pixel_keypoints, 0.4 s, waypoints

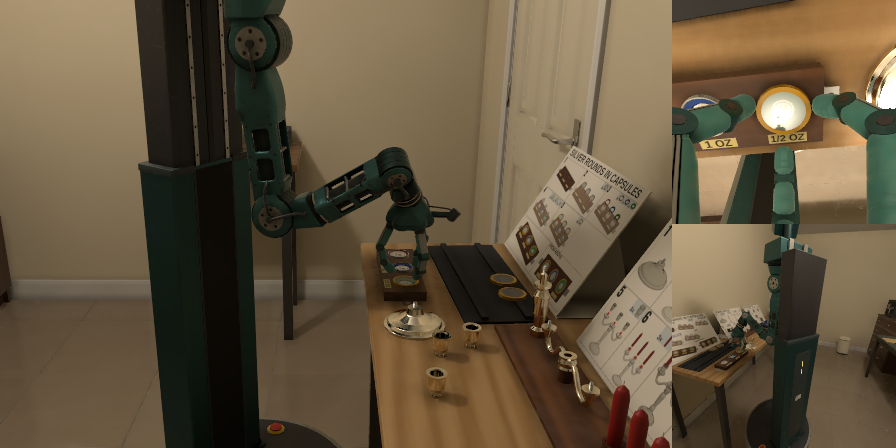R 154 92 1425, 0 95 32, -59 26 -77, 56, tips 0 -36 152, 31 18 153, -32 18 153. Base. Camera 602, 0 -95 -32

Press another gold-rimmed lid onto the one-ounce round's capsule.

R641489483644560486629579480t500500500i501501500m499500500 B500500500
